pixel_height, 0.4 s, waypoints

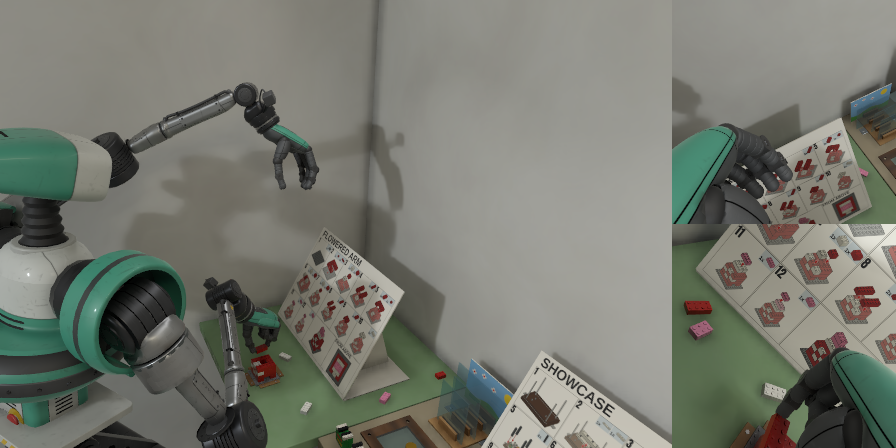R -164 807 1135, -1 100 3, 77 -2 64, 16, tips 16 24 124, 15 66 125, 6 45 63, -10 43 56, -22 42 51. L -79 379 1146, 5 94 -35, -91 -10 -40, 45, tips 15 -17 124, 21 -77 125, 4 -77 125, -13 -77 122, -28 -80 109. Base. Camera 878, 1 38 92, 100 -3 0

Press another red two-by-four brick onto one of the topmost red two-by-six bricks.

R261351063498518500485t501512498i501490497m500500500r500500500l501499501 L294182500500500500501t500500500i500500500m500500500l500500500 B500500500
